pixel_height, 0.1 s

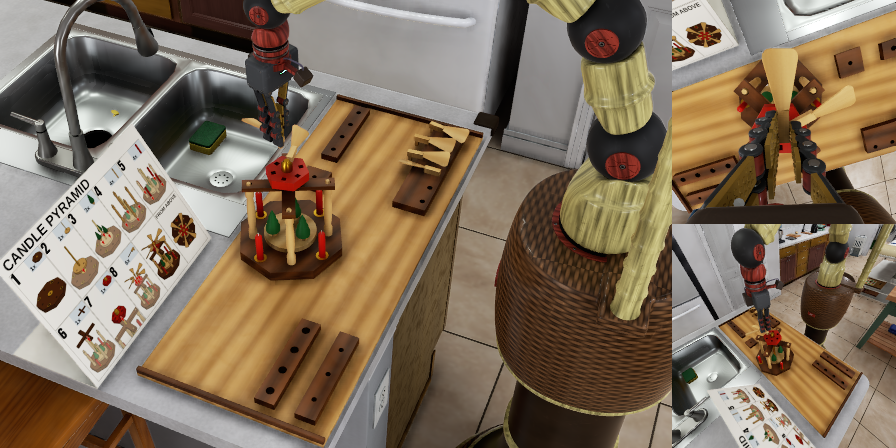R -114 1095 1358, 1 100 0, 65 -1 76, 11. Base. Camera 1385, 0 70 71, 100 0 0

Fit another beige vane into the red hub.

R271141267500502501489 B500500500
